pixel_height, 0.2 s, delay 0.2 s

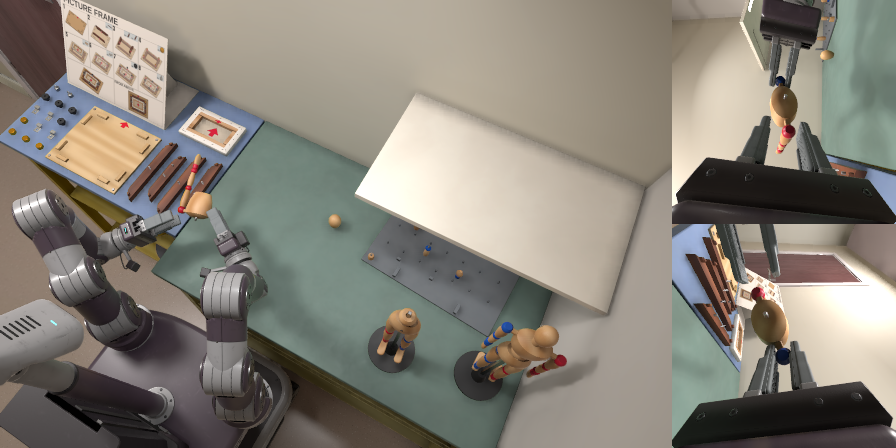R -315 1120 575, -49 -16 86, -7 -97 -22, 20. L -437 1146 578, 91 -16 37, 8 97 22, 38. Base. Camera 1284, 0 90 44, 100 0 0

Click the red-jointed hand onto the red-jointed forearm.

R214214164500500500480 L180227162500529500500 B500500500
